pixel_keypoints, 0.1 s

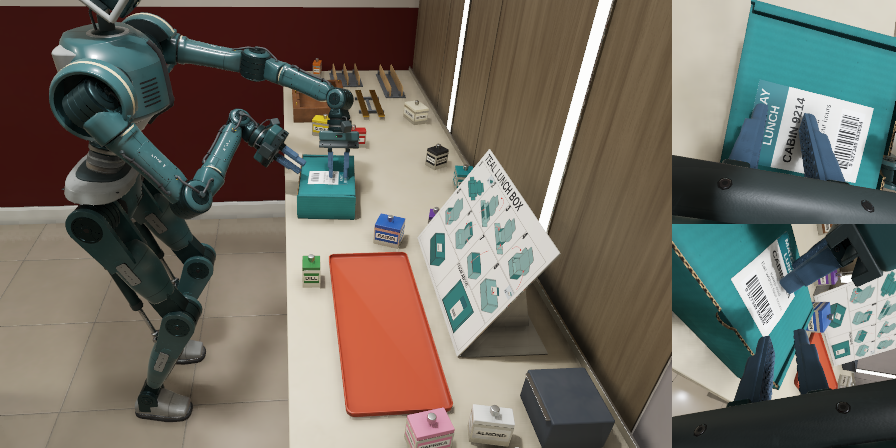R -104 -164 1562, 82 58 4, 49 -65 -58, 20. L 6 -144 1584, -3 99 16, -100 -3 0, 31. Base. Camera 1678, 2 -83 -56

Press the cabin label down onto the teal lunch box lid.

R433375455459429465470414460 L500359499490423499511422498 B500500500
